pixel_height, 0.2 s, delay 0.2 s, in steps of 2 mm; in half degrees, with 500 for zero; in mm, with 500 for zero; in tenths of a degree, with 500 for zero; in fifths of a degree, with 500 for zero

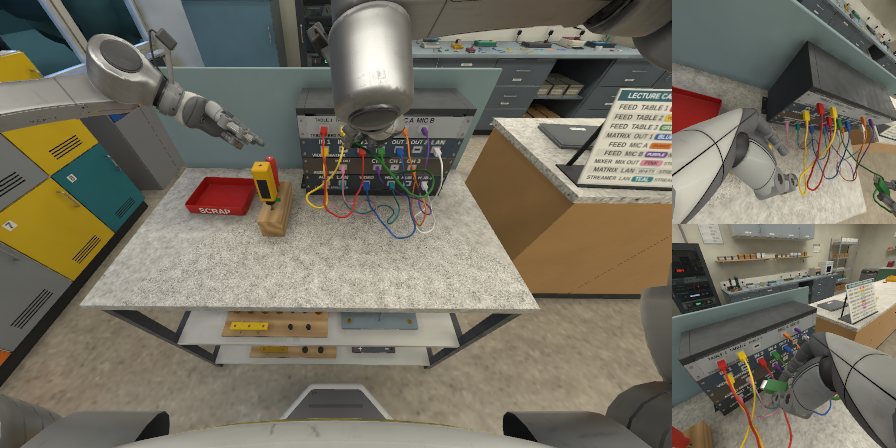R 38 220 419, -37 80 48, 80 1 60, 5, tips 16 35 134, 17 65 135, 7 49 68, -11 47 61. L -183 249 478, 84 43 -32, -1 -58 -81, 18, tips 15 -27 134, 16 -74 135, 7 -47 80, -11 -43 71. Base. Head 0 48. Camera 1412, 0 74 67, 100 0 0

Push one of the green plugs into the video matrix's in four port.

R367136576499562499495t504531487i506471487m500500500r500499500 L253139581500500500500t500499501i500500500m500500499r500500500 B500500500 E500499
